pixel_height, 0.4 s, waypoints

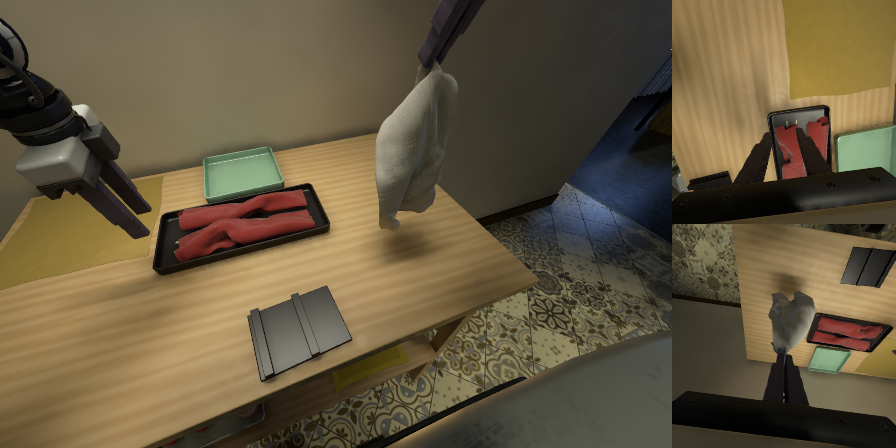R 126 85 394, -17 88 44, -93 0 -36, 3. L -334 308 312, 1 99 11, -36 -10 93, 45. Base. Head -20 46. Camera 435, 0 72 70, 100 0 0

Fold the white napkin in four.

R431052350500500500498 L139217128500500500500 B500500500
